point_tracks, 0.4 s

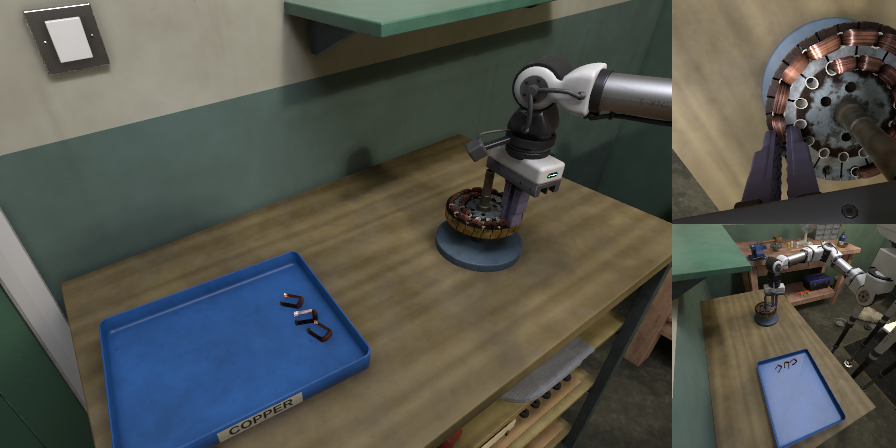R 294 -12 730, 3 82 57, -38 -52 77, 7. Base. Camera 522, -5 -81 -58
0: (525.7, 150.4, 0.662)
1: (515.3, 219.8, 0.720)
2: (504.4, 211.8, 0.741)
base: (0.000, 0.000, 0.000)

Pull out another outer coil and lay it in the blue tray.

0: (532.3, 137.1, 0.651)
1: (516.4, 208.3, 0.711)
2: (508.1, 202.3, 0.726)
